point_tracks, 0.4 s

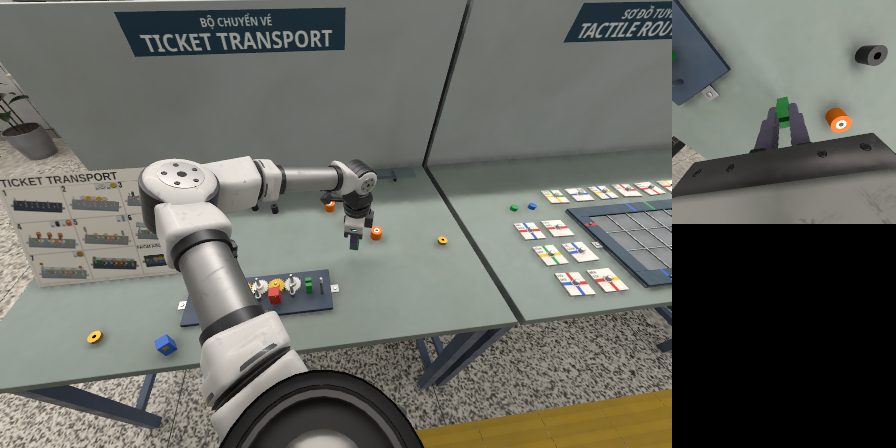R 53 49 761, 0 69 72, 17 -71 68, 15. Base. Camera 1470, 0 -69 -72
0: (355.5, 209.6, 0.674)
1: (352.6, 244.5, 0.749)
2: (354.1, 235.3, 0.773)
base: (0.000, 0.000, 0.000)

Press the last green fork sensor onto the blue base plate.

0: (325.1, 198.3, 0.606)
1: (324.6, 235.6, 0.686)
2: (328.2, 230.5, 0.698)
